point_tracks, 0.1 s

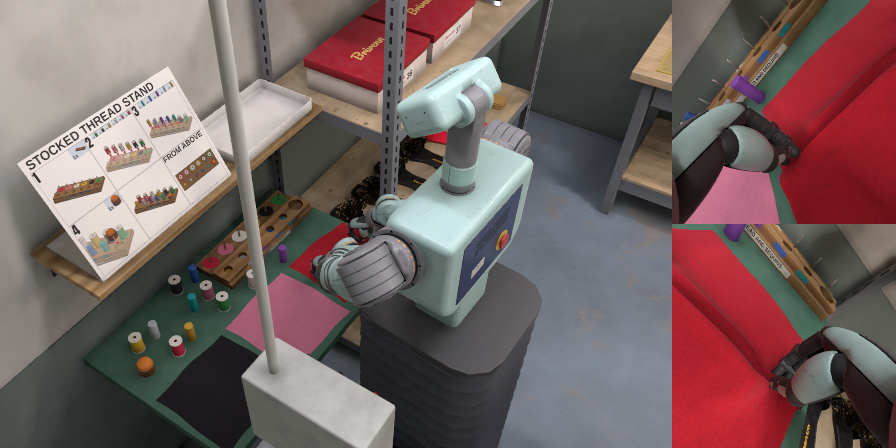R 69 54 2112, 2 71 71, -81 -40 42, 0, tips 13 37 102, 17 48 104, 4 47 104. L -35 159 2010, 2 71 71, 81 40 -42, 0, tips 12 -49 99, 18 -43 104, 3 -45 105. Base. Camera 1544, -2 -71 -71
0: (357.5, 212.5, 2.027)
1: (360.0, 241.8, 2.108)
2: (354.7, 239.1, 2.116)
3: (0.013, 0.037, 0.102)
4: (0.017, 0.048, 0.104)
5: (0.004, 0.047, 0.104)
10: (321.6, 249.5, 1.925)
11: (325.7, 278.7, 2.005)
12: (320.2, 275.8, 2.014)
13: (0.012, -0.049, 0.099)
14: (0.018, -0.043, 0.104)
15: (0.003, -0.045, 0.105)
base: (0.000, 0.000, 0.000)

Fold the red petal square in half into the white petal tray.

0: (357.7, 212.7, 2.029)
1: (360.3, 242.0, 2.109)
2: (354.9, 239.4, 2.118)
3: (0.018, 0.066, 0.084)
4: (0.016, 0.026, 0.093)
5: (0.004, 0.038, 0.099)
10: (321.5, 250.1, 1.926)
11: (325.7, 279.4, 2.006)
12: (320.2, 276.4, 2.015)
13: (0.013, -0.040, 0.105)
14: (0.018, -0.040, 0.105)
15: (0.003, -0.043, 0.106)
